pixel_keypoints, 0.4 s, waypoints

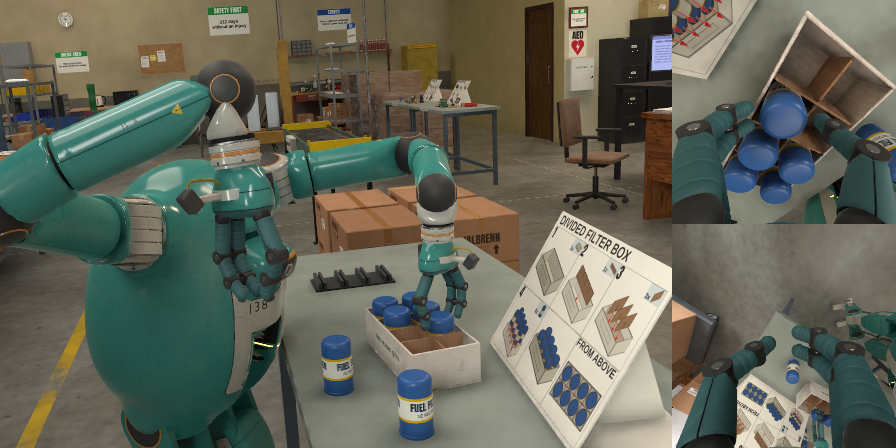R -95 76 833, 14 98 12, -71 2 71, 17, tips 0 -18 145, 12 16 146, -12 16 146. L 195 172 1300, 6 97 23, -71 20 -67, 66, tips 0 42 145, 12 -41 147, -12 -41 147. Base. Camera 576, -7 -97 -23

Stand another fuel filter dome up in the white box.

R405446500431593498410591502t500500500i500500500 L597496472580599475616582471t500502500i500497500m500498500 B500500500
